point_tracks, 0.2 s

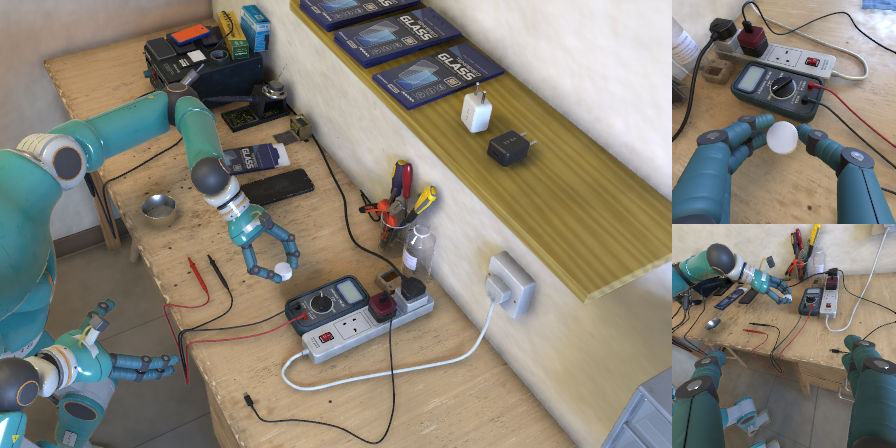R -315 177 1154, 47 -14 87, 75 59 -30, 126, tips 0 -75 146, 12 74 147, -12 74 147. L -105 89 1445, 56 77 30, -63 64 -45, 26, tips 0 22 145, 12 -18 146, -12 -24 147. Camera 1178, 3 -70 -72
0: (77.4, 357.7, 1.049)
1: (106.1, 305.9, 1.176)
2: (167.4, 364.8, 1.131)
3: (0.000, -0.075, 0.146)
4: (0.012, 0.074, 0.147)
5: (-0.012, 0.074, 0.147)
10: (245.7, 221.3, 1.409)
11: (274.3, 275.7, 1.434)
12: (289.6, 260.3, 1.455)
13: (0.000, 0.022, 0.145)
14: (0.012, -0.018, 0.146)
15: (-0.012, -0.024, 0.147)

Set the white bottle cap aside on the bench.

0: (77.3, 357.8, 1.049)
1: (106.0, 306.0, 1.176)
2: (167.4, 364.8, 1.131)
10: (236.9, 238.3, 1.377)
11: (267.3, 292.2, 1.404)
12: (278.4, 282.1, 1.416)
13: (0.000, 0.018, 0.145)
14: (0.012, -0.019, 0.146)
15: (-0.012, -0.017, 0.146)
